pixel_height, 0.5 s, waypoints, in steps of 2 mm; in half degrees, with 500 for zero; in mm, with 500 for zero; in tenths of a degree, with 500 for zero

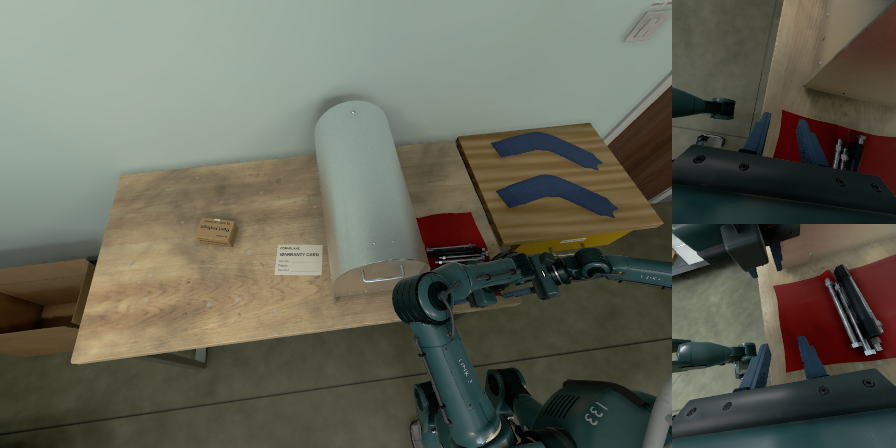R 466 864 275, -74 67 -7, -9 0 100, 38. L 307 857 251, -46 89 -2, -10 -3 99, 37. Base. Camera 1728, -1 87 49, 100 1 0

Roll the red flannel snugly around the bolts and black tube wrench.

R503286432500498499500 L448296432499500500500 B500500500
